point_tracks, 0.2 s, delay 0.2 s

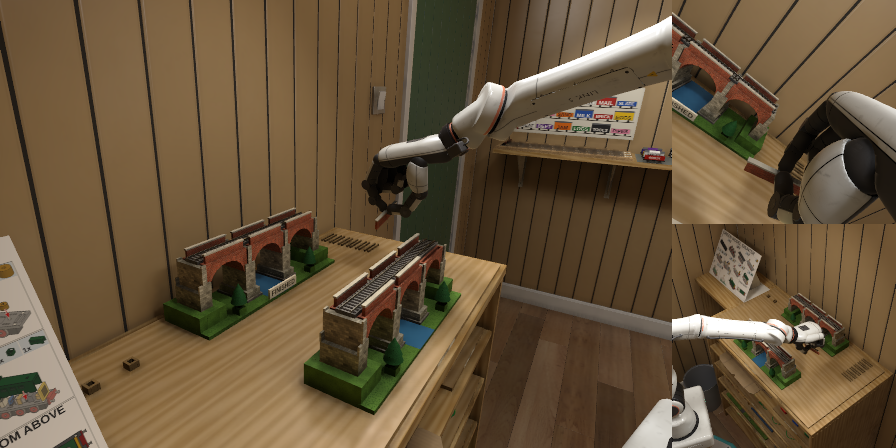R 106 -25 904, -20 85 48, -82 -42 40, 0, tips 24 56 155, 26 76 157, 9 64 89, -14 60 80, -31 60 73. Base. Camera 417, 2 -95 -32
0: (400.7, 158.9, 0.846)
1: (389.4, 213.3, 0.900)
2: (381.2, 209.5, 0.908)
3: (0.024, 0.056, 0.155)
4: (0.026, 0.076, 0.157)
5: (0.009, 0.064, 0.089)
6: (-0.014, 0.060, 0.080)
7: (-0.031, 0.060, 0.073)
base: (0.000, 0.000, 0.000)

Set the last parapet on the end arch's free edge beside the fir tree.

0: (434.3, 149.1, 0.746)
1: (423.2, 211.8, 0.798)
2: (413.4, 208.1, 0.806)
3: (0.025, 0.063, 0.151)
4: (0.027, 0.071, 0.153)
6: (-0.015, 0.061, 0.079)
7: (-0.030, 0.059, 0.073)
